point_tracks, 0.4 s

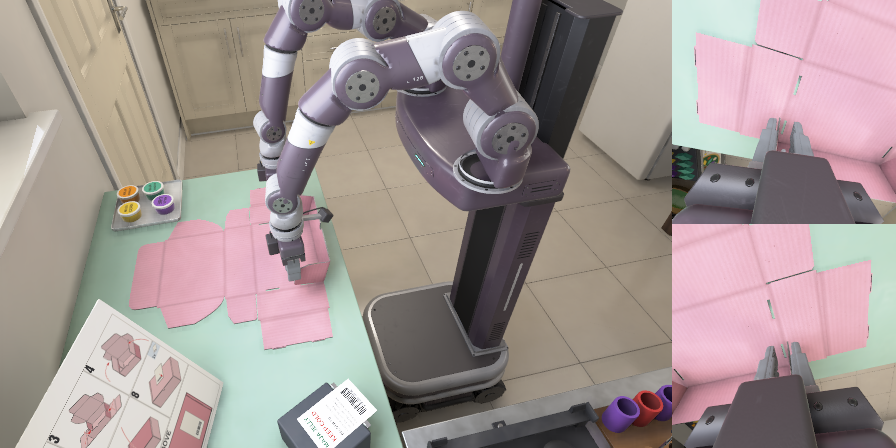R -147 -63 1196, 3 73 68, -12 -67 73, 22. L -98 105 1016, 2 73 68, -28 -65 70, 22. Base. Camera 833, -3 -73 -68
0: (274.2, 162.1, 1.114)
1: (280.0, 204.3, 1.180)
2: (279.4, 194.2, 1.211)
10: (286.8, 231.3, 0.934)
11: (289.8, 262.7, 1.031)
12: (293.7, 276.2, 1.002)
base: (0.000, 0.000, 0.000)

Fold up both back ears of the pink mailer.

0: (244.2, 149.9, 1.098)
1: (252.3, 196.4, 1.154)
2: (251.9, 182.7, 1.199)
10: (252.7, 231.3, 0.888)
11: (258.8, 259.5, 0.994)
12: (262.7, 281.0, 0.951)
